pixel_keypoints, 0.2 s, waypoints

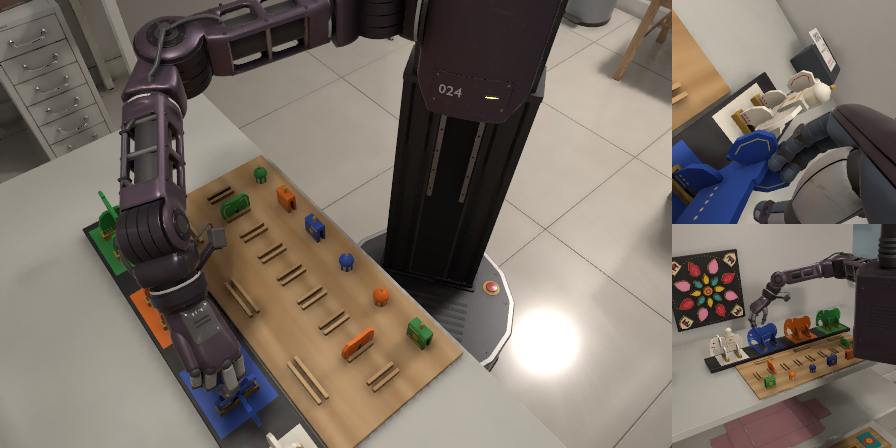R -148 187 645, -14 73 66, 70 55 -46, 23, tips 13 22 105, 20 58 106, 6 57 106, -8 34 56, -18 32 50. Base. Camera 1536, -1 -62 -79

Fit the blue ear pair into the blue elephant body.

R383636500370701504396745497t500496499i501507500m500512501r500500500l500500500
